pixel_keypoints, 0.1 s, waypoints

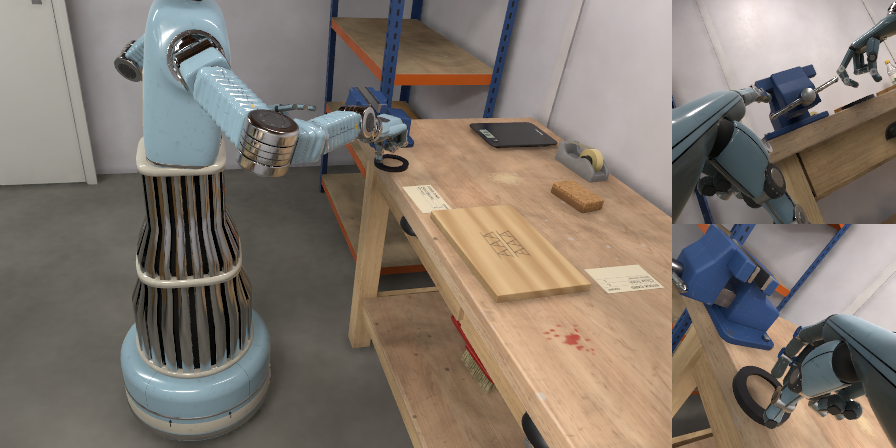R 124 -184 1398, 5 73 68, 55 -59 59, 39, tips 16 61 127, 26 116 127, 7 116 127, -9 63 71, -20 60 63. L -138 -266 1665, 52 85 10, -81 46 36, 92, tips 16 -23 126, 29 -200 92, 6 -63 69, -9 -58 62, -21 -57 57. Camera 1507, 7 -85 -53

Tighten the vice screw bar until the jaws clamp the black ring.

R544339487541405498553379495t500501500i500500500m500500500r500501499l501500499 L433316499439383501469352499i500499500r500501501l501499500
